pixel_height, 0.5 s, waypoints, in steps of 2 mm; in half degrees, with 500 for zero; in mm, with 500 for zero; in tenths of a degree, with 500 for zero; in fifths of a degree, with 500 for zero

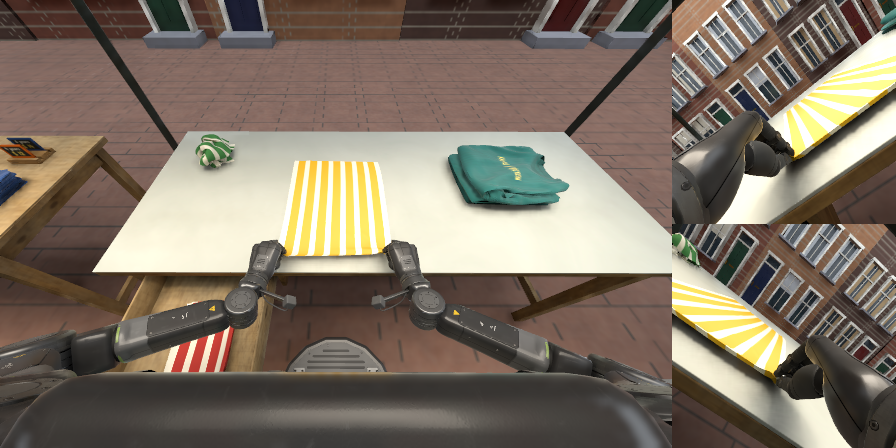R 160 613 334, -8 81 58, -11 -59 80, 0, tips 13 43 124, 22 51 126, 2 50 127, -13 47 122, -28 49 109. L -168 614 336, 8 81 58, -12 59 -80, 0, tips 11 -43 123, 21 -47 125, 2 -49 127, -13 -47 122, -27 -49 109. Base. Head 0 54. Camera 1445, 0 81 58, 100 0 0

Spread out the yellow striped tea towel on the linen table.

R387252415500500500500t504516491i497491495m503496496r500505500l500505500 L281252415500500500500t506483492i499506496m503503497r500495500l499495500 B500500500 E499500
